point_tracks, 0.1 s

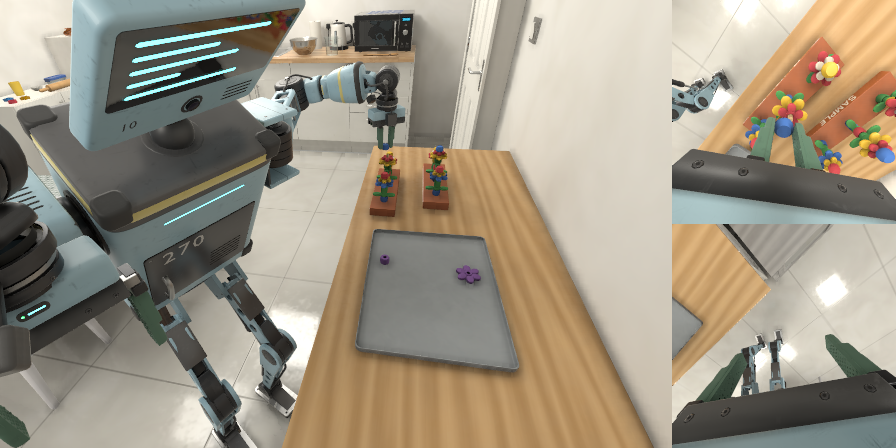R -226 139 311, 5 81 58, -64 47 -61, 110. L 167 -269 1135, 5 82 57, 95 -21 22, 25. Base. Camera 1429, -5 -81 -58
0: (12.7, 281.7, 0.241)
1: (158.6, 327.3, 0.350)
2: (4.4, 433.4, 0.271)
10: (385.7, 107.4, 1.067)
11: (390.5, 142.4, 1.141)
12: (378.2, 144.5, 1.130)
base: (0.000, 0.000, 0.000)

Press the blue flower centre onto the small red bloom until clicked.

0: (13.0, 282.0, 0.241)
1: (158.8, 327.6, 0.350)
2: (4.6, 433.8, 0.271)
10: (384.9, 107.3, 1.074)
11: (389.4, 142.0, 1.148)
12: (377.7, 144.0, 1.139)
